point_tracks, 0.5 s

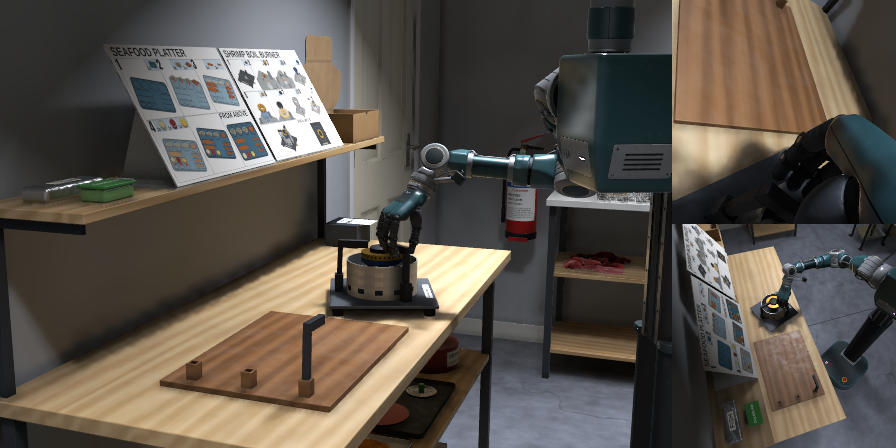R 153 59 1928, -2 98 18, -82 9 -56, 32, tips 15 22 125, 21 69 126, 3 69 126, -13 67 122, -28 68 110. Base. Camera 1390, 0 -98 -19
0: (403.2, 196.8, 1.906)
1: (410.4, 247.2, 1.943)
2: (392.7, 249.7, 1.914)
3: (0.015, 0.022, 0.125)
4: (0.021, 0.069, 0.126)
5: (0.003, 0.069, 0.126)
6: (-0.013, 0.067, 0.122)
7: (-0.028, 0.068, 0.110)
base: (0.000, 0.000, 0.000)

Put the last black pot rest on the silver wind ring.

0: (403.5, 188.7, 1.900)
1: (411.0, 239.3, 1.938)
2: (392.6, 241.8, 1.908)
4: (0.021, 0.071, 0.126)
5: (0.004, 0.071, 0.126)
6: (-0.012, 0.072, 0.121)
7: (-0.028, 0.073, 0.109)
